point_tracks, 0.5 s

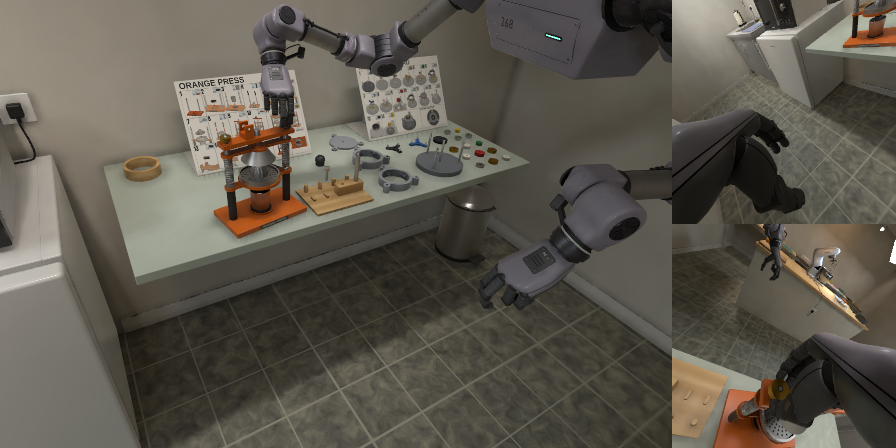R -137 -275 1109, -6 81 59, 29 58 -77, 23, tips 15 26 124, 22 66 125, 5 62 126, -11 40 66, -27 38 59. L 311 128 765, 2 68 73, 97 -20 16, 59, tips 15 -9 124, 24 -84 125, 5 -84 126, -11 -40 66, -27 -37 60. Base. Camera 1479, 6 -81 -58
0: (283.0, 73.3, 1.039)
1: (282.0, 116.2, 1.126)
2: (285.1, 122.5, 1.093)
3: (0.015, 0.026, 0.124)
4: (0.022, 0.066, 0.125)
5: (0.005, 0.062, 0.126)
6: (-0.011, 0.040, 0.066)
7: (-0.027, 0.038, 0.059)
10: (525.7, 251.5, 0.677)
11: (524.3, 288.3, 0.771)
12: (485.3, 298.1, 0.758)
13: (0.015, -0.009, 0.124)
14: (0.024, -0.084, 0.125)
15: (0.005, -0.084, 0.126)
16: (-0.011, -0.040, 0.066)
17: (-0.027, -0.037, 0.060)
base: (0.000, 0.000, 0.000)

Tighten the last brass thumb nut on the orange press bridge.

0: (283.0, 73.6, 1.040)
1: (287.5, 118.5, 1.117)
2: (280.1, 120.7, 1.102)
3: (0.017, 0.045, 0.120)
4: (0.021, 0.055, 0.122)
5: (0.005, 0.055, 0.121)
6: (-0.011, 0.040, 0.060)
7: (-0.027, 0.038, 0.056)
10: (525.9, 251.3, 0.678)
11: (524.6, 288.1, 0.772)
12: (485.6, 297.8, 0.759)
13: (0.015, -0.010, 0.124)
16: (-0.012, -0.041, 0.065)
17: (-0.027, -0.037, 0.059)
